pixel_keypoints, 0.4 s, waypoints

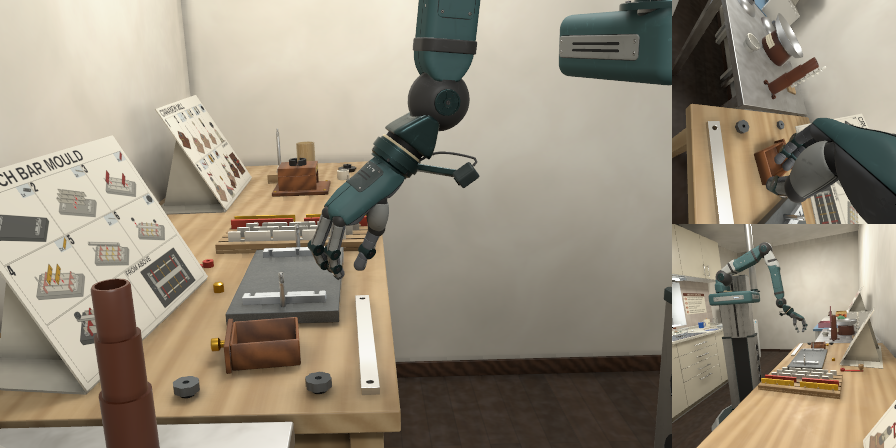R 16 52 896, -10 86 50, -86 18 -48, 20, tips 15 29 125, 21 64 126, 4 65 125. Base. Camera 412, -5 -96 -26

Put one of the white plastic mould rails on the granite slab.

R522435501525552502496563499t500500500i500500500m500500500 B470503368
